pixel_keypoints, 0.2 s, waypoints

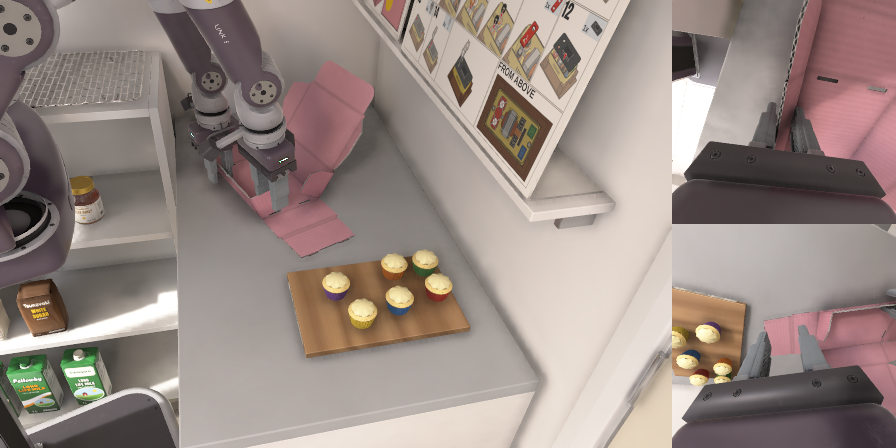R -110 -51 928, 0 68 73, -64 -56 52, 40. L -246 -107 1163, -3 78 62, 83 -33 46, 24. Base. Camera 683, 4 -78 -63

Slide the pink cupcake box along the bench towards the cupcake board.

R429371500445468500425440500 L384346505394419500385423509 B500500500
